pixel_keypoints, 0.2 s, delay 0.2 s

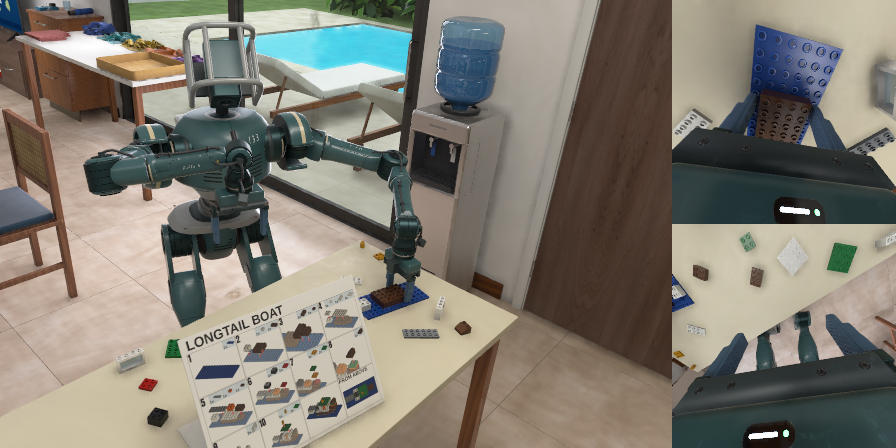R -239 24 1443, -6 89 46, -89 16 -43, 110. L 184 196 1698, -6 89 46, 55 41 -73, 73. Base. Camera 967, 6 -89 -46

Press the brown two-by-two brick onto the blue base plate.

R403448500 L566534491569597495553578487 B500500500
